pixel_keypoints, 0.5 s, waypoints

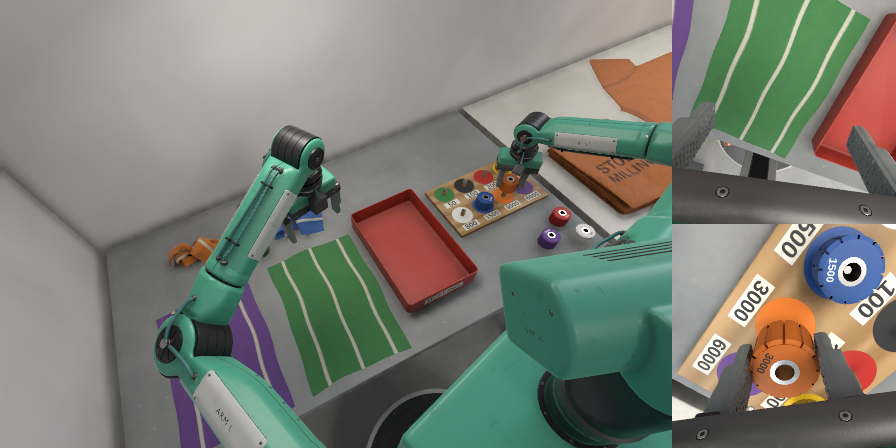R 531 -124 1126, 8 59 80, -96 -17 23, 49. L -47 -5 804, 9 59 80, 77 -55 32, 110. Base. Camera 957, -9 -59 -80

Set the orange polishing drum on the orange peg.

R680402514678446514660442511 L469440500500472500454520500
